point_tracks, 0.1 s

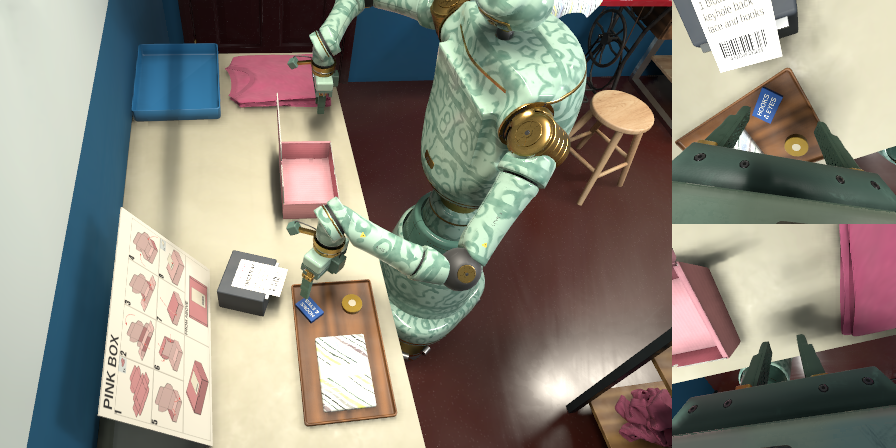R -48 -354 1547, -9 61 79, -12 -79 60, 36. L -41 131 1213, -18 68 71, 58 -51 63, 90. Base. Camera 1123, 10 -60 -79
0: (321.9, 70.0, 1.453)
1: (320.0, 110.1, 1.531)
2: (318.0, 97.7, 1.564)
10: (326.4, 246.2, 1.128)
11: (331.3, 266.1, 1.248)
12: (302.9, 293.4, 1.178)
base: (0.000, 0.000, 0.000)

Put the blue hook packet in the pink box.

0: (321.8, 70.0, 1.453)
1: (319.9, 110.1, 1.531)
2: (317.9, 97.7, 1.565)
10: (325.6, 258.4, 1.117)
11: (331.7, 280.5, 1.233)
12: (297.5, 303.3, 1.167)
